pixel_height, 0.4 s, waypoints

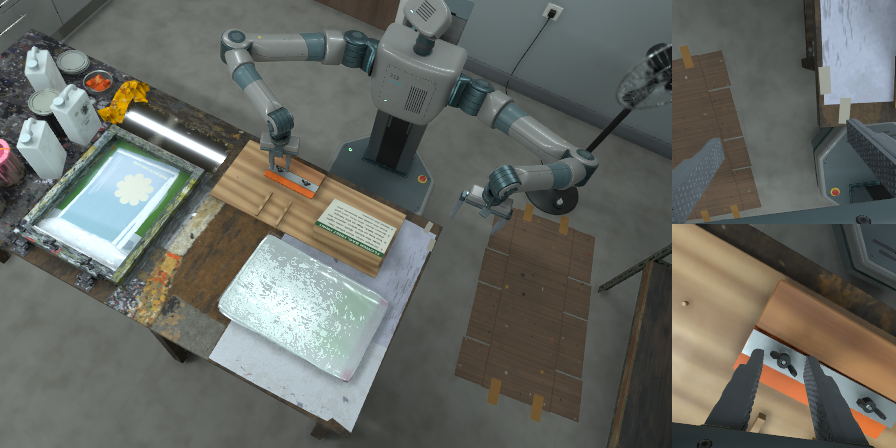R -42 1523 1008, 0 100 0, 99 0 -12, 42. L 599 1393 749, 0 100 0, -92 0 39, 128. Base. Camera 1579, 9 88 46, 99 -11 0

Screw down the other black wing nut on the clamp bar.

R279166056500464500500 L472221186500500500500 B500500500
